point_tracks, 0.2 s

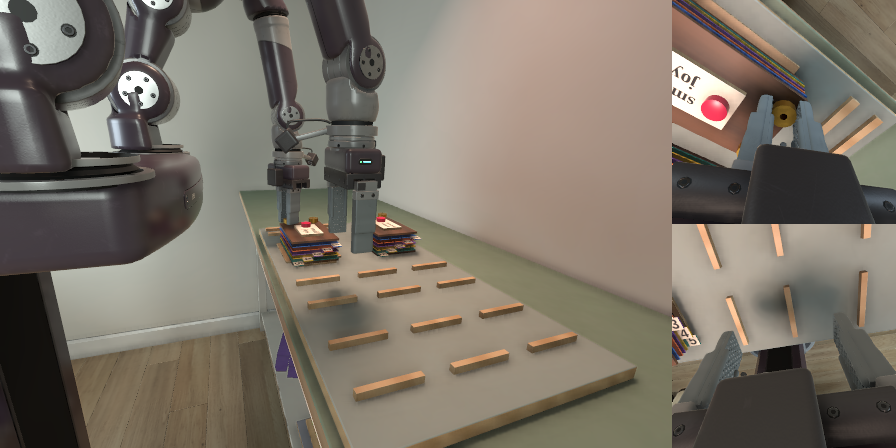R 18 14 460, -2 96 27, 33 26 -91, 86. L -111 -15 728, -3 97 26, -72 -20 67, 22. Base. Camera 261, 3 -96 -26
0: (350.2, 148.8, 0.428)
1: (335.5, 223.2, 0.508)
2: (362.4, 243.9, 0.412)
10: (287.1, 164.4, 0.697)
11: (282.2, 215.0, 0.742)
12: (293.1, 218.3, 0.714)
base: (0.000, 0.000, 0.000)

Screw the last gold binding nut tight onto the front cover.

0: (350.1, 148.7, 0.428)
1: (335.4, 223.1, 0.508)
2: (362.2, 243.7, 0.413)
10: (287.3, 164.3, 0.698)
11: (285.1, 215.7, 0.735)
12: (290.4, 217.3, 0.722)
